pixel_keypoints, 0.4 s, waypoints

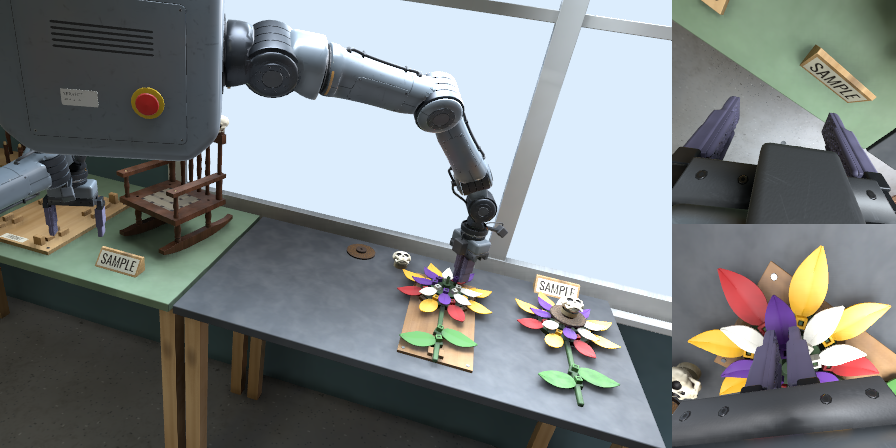R 337 138 1331, -13 89 45, 49 45 -75, 13. L -616 13 1178, -13 89 45, 98 3 21, 94. Base. Camera 739, 13 -89 -45

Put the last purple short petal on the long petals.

R633521503619575501625583505 L237437500 B500500500
